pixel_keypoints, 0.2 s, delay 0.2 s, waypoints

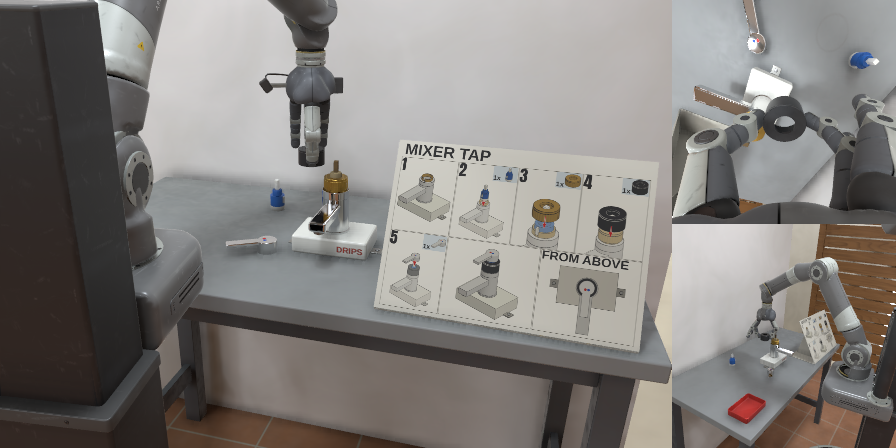R -52 -153 1258, -1 93 37, -9 -37 92, 48, tips 0 -36 175, 30 97 176, 0 36 178, -30 97 176. Camera 528, 1 -93 -38

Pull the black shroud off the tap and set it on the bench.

R459344543451429553469421532t500538485i500500500m500443471r500500500
